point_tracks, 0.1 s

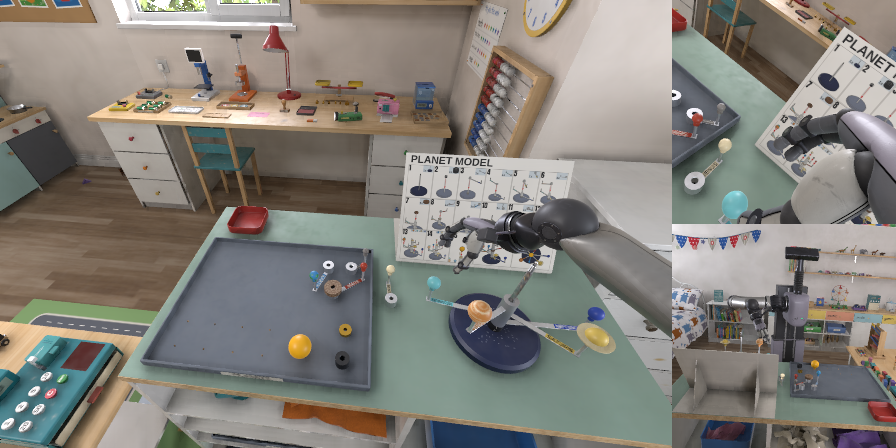R 223 59 571, -38 71 59, -4 -65 75, 55, tips 12 5 105, 20 73 106, 5 73 105, -8 34 55. Base. Head -8 41. Camera 1438, 0 -76 -65
0: (494.0, 207.3, 0.499)
1: (457.7, 268.7, 0.542)
2: (444.4, 240.0, 0.599)
3: (0.012, 0.005, 0.105)
4: (0.020, 0.073, 0.106)
5: (0.005, 0.073, 0.105)
6: (-0.008, 0.034, 0.055)
base: (0.000, 0.000, 0.000)
head: (-0.139, 0.714)

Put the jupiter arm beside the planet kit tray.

0: (546.7, 196.6, 0.467)
1: (505.4, 263.7, 0.508)
2: (484.7, 233.9, 0.565)
4: (0.020, 0.073, 0.105)
